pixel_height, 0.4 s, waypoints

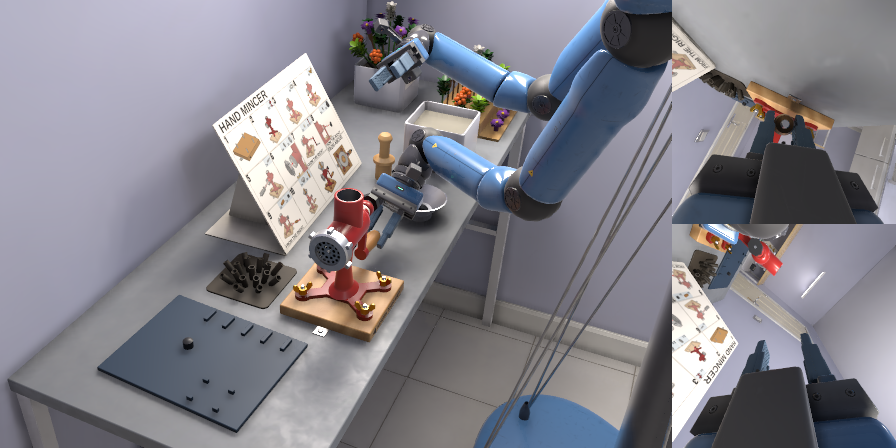R 111 594 1437, -42 1 -91, 70 -64 -33, 47. L 87 843 1221, -49 59 -64, 87 27 -42, 27. Base. Camera 901, 1 55 83, 100 -1 0

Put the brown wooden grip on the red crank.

R385076307 L373237057500500500517 B500500500
